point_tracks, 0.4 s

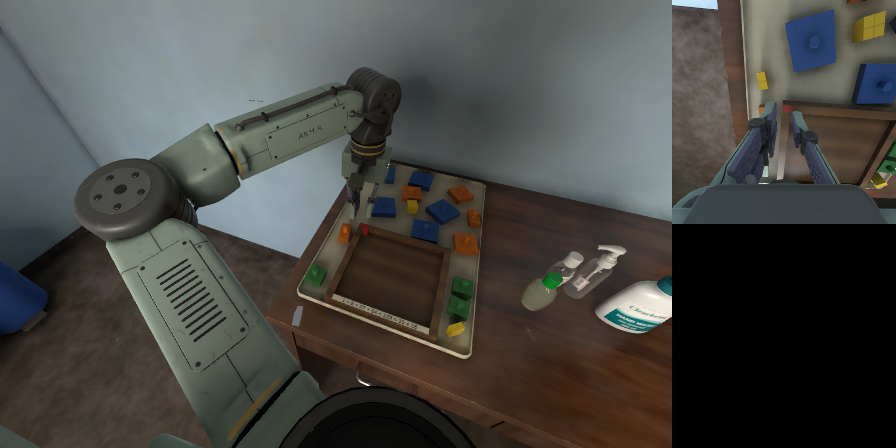R 57 -35 636, 0 69 72, 95 23 -21, 19. Base. Camera 515, 0 -69 -73
0: (365.3, 161.1, 0.549)
1: (352.6, 205.3, 0.640)
2: (369.6, 209.0, 0.631)
base: (0.000, 0.000, 0.000)

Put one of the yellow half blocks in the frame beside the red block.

0: (355.0, 152.0, 0.575)
1: (343.2, 196.1, 0.665)
2: (361.4, 198.2, 0.660)
